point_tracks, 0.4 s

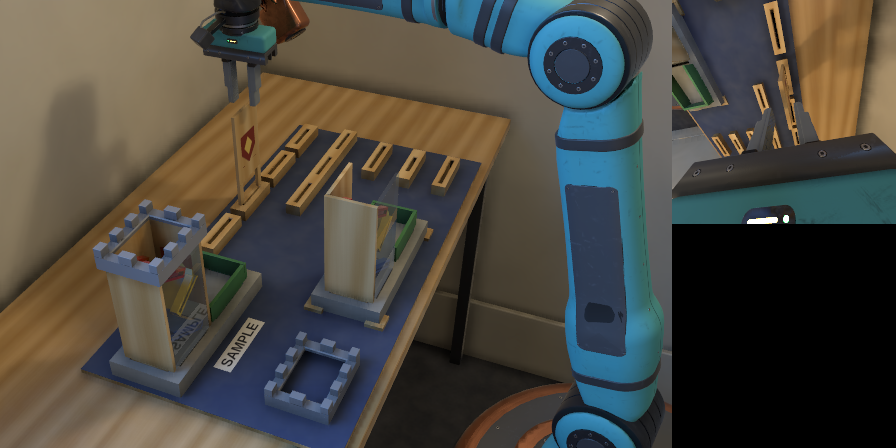R -154 -214 1304, 0 80 60, -93 -21 29, 28. Camera 842, 0 -80 -60
0: (237.4, 26.4, 1.232)
1: (255.9, 97.1, 1.297)
2: (230.0, 92.4, 1.311)

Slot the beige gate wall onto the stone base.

0: (237.8, 45.8, 1.255)
1: (255.9, 114.5, 1.320)
2: (230.7, 109.4, 1.334)
